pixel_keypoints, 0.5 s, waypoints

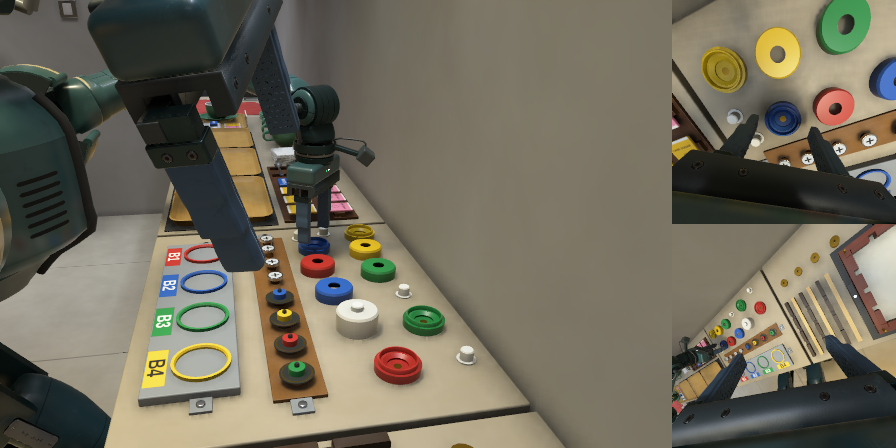R -43 -29 313, 20 71 68, -10 70 -71, 110. L -37 7 925, -2 93 37, -38 33 -86, 69. Base. Camera 391, 2 -93 -37

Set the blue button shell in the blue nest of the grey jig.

R353252394467344446432640551 L478403500466518500488492500
